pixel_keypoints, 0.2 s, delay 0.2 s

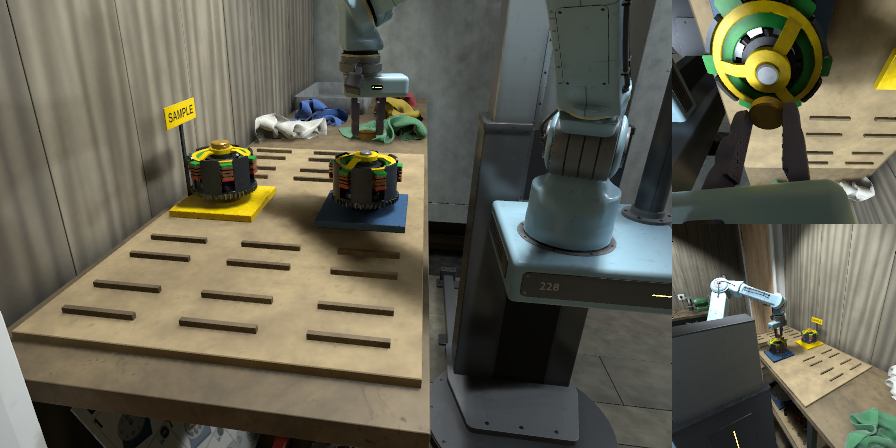R 39 -164 813, -1 91 41, -100 3 -8, 29. Base. Camera 343, 0 -91 -41

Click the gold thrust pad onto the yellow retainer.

R523260481527372480514372483 B500500500
